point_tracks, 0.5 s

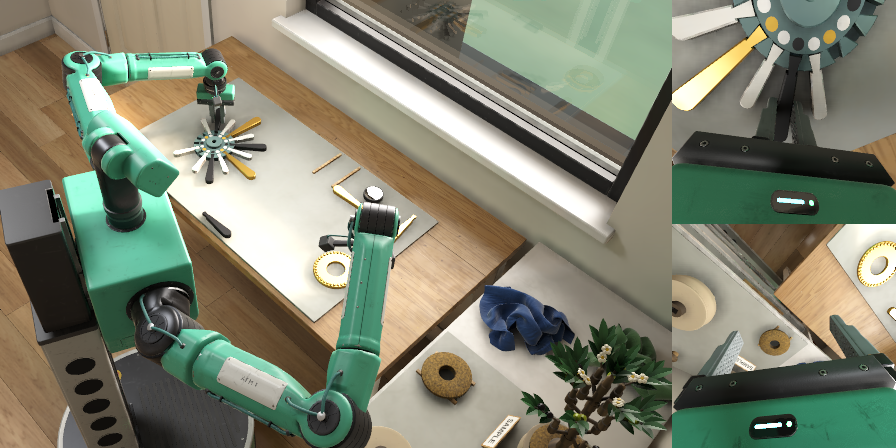R 64 133 1492, -5 65 76, -17 -75 63, 110. L -371 -332 2260, -6 65 75, -100 -3 -5, 18. Base. Camera 2317, 6 -66 -75
0: (371.2, 251.3, 1.401)
1: (372.1, 313.2, 1.451)
2: (359.9, 262.4, 1.533)
10: (214.4, 87.3, 2.169)
11: (211.0, 117.4, 2.259)
12: (223.2, 117.9, 2.261)
base: (0.000, 0.000, 0.000)

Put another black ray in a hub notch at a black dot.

0: (371.2, 251.4, 1.401)
1: (372.1, 313.3, 1.451)
2: (359.8, 262.5, 1.533)
10: (214.6, 89.9, 2.176)
11: (212.7, 119.9, 2.266)
12: (221.7, 120.3, 2.267)
